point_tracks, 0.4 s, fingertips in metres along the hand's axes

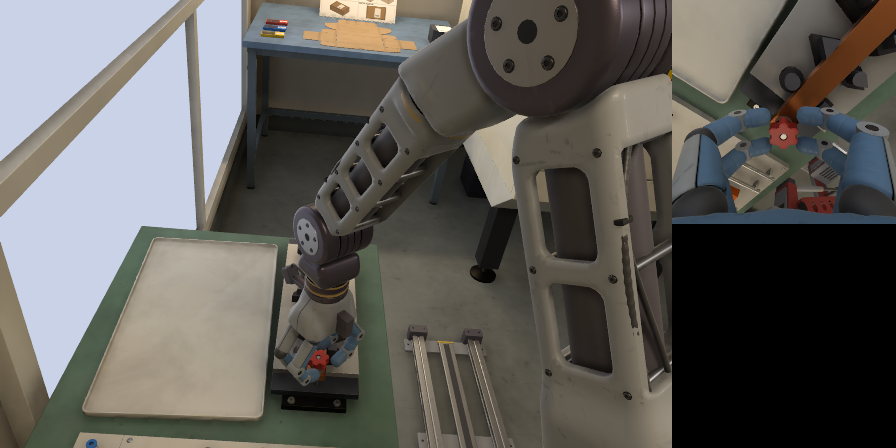R -28 211 810, -10 82 56, 75 -31 59, 25, tips 18 -21 131, 18 21 130, -18 21 130, -18 -22 130. Base. Camera 1518, 10 -82 -56
0: (323.0, 304.7, 0.742)
1: (304.4, 370.2, 0.796)
2: (327.5, 356.2, 0.823)
3 thumb: (0.018, -0.021, 0.131)
4 index: (0.018, 0.021, 0.130)
5 middle: (-0.018, 0.021, 0.130)
6 ring: (-0.018, -0.022, 0.130)
base: (0.000, 0.000, 0.000)

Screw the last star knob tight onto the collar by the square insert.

0: (323.3, 305.0, 0.742)
1: (317.6, 375.3, 0.791)
2: (314.5, 352.0, 0.827)
3 thumb: (0.019, -0.021, 0.131)
5 middle: (-0.018, 0.021, 0.131)
6 ring: (-0.018, -0.021, 0.130)
